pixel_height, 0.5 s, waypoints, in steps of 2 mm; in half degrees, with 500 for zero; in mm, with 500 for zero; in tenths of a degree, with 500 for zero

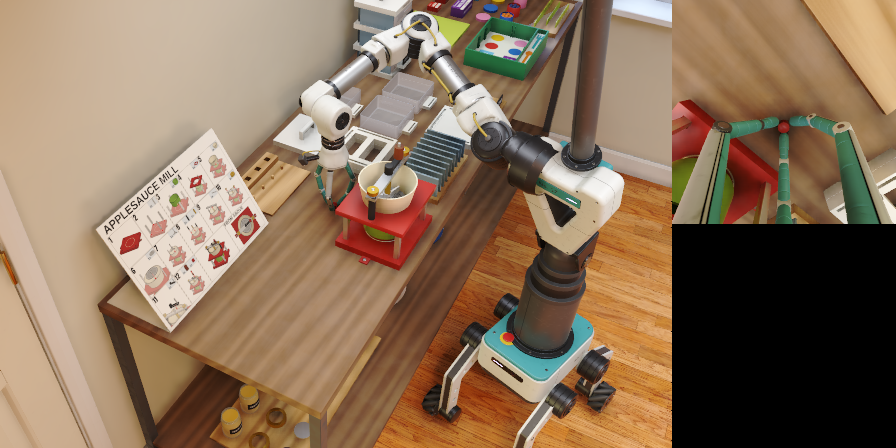R -2 1324 1481, 1 100 0, 21 0 98, 20, tips 0 -16 200, 14 8 200, -15 8 200. Base. Camera 2119, 0 69 73, 100 0 0

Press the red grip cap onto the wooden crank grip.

R332203396500500500481t500509498i490494497m511494497 B500500500
